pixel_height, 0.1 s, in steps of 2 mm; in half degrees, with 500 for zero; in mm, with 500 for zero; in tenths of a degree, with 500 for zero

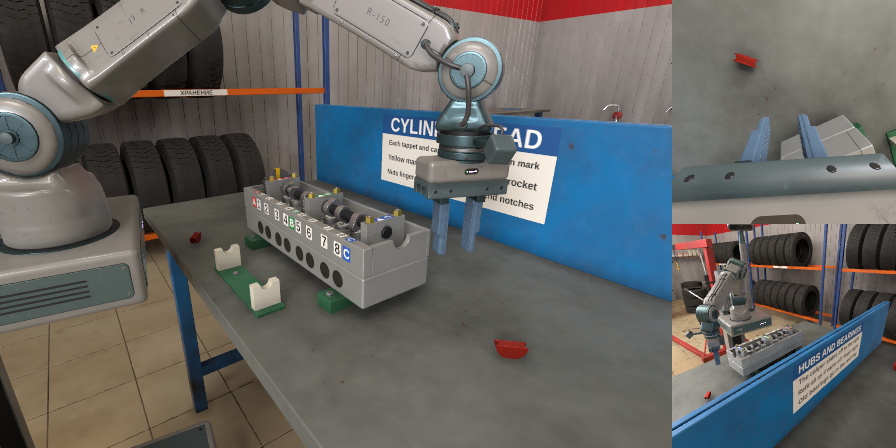R 163 209 491, 0 100 0, -98 0 -21, 32. Base. Camera 1156, 0 34 94, 100 1 0

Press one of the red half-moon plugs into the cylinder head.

R475264462500453499500 B500500500
